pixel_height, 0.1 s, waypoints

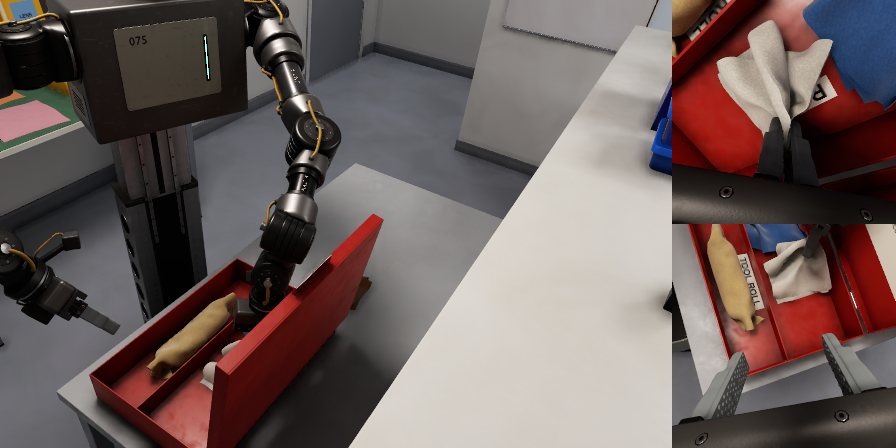R -358 686 603, 53 83 20, 73 -32 -60, 72. L -110 853 682, -18 97 -14, 96 21 17, 4. Base. Camera 941, 4 60 80, 100 -7 0

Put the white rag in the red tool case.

R099319255500500500500 L259357063500499495498 B501500500
